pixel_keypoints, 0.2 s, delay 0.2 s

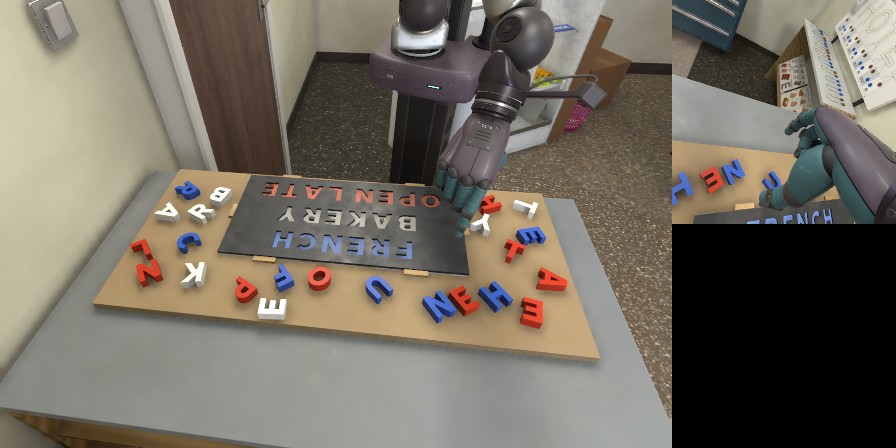R 200 -20 590, 2 70 71, -52 62 -59, 56, tips 15 -2 124, 15 95 125, 6 43 74, -10 40 66, -21 39 60. Base. Camera 682, -2 -70 -71

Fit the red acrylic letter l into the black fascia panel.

R583430569583505541562530579t500514500i500487501m500500499r500500499l500500499
